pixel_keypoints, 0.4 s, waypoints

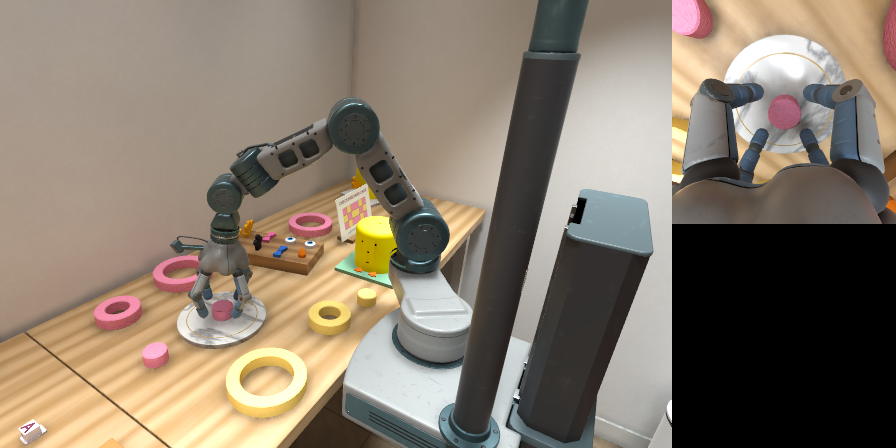R -260 177 946, -14 92 38, 58 -23 78, 77, tips 0 -48 158, 47 0 158, 0 48 158, -47 0 158. Base. Camera 609, 3 -91 -41

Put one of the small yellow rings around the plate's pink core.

R425529484385609460429583507t500479500i524500500m500523500r478500500
